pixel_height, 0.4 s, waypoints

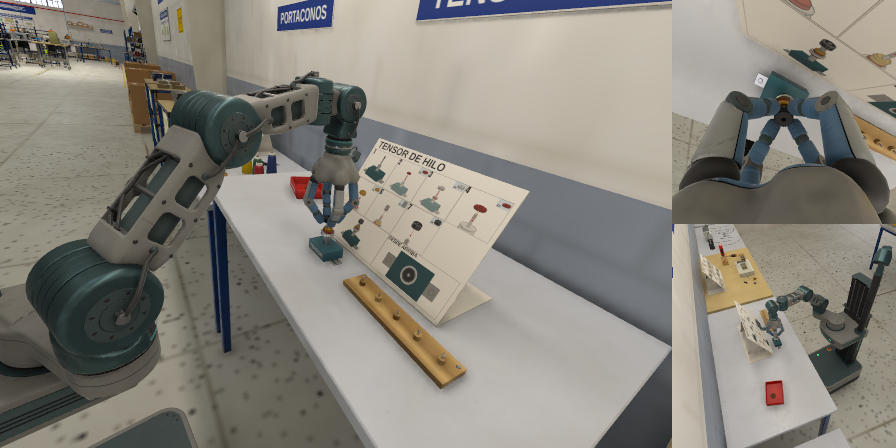R 22 314 673, 0 100 0, 26 0 -97, 22, tips 0 -20 157, 20 0 156, 0 20 157, -21 0 157. Base. Camera 415, 5 44 90, 99 -12 0

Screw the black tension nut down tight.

R329216101499584499484t500510496i487500494m500485493r515500493 B500500500
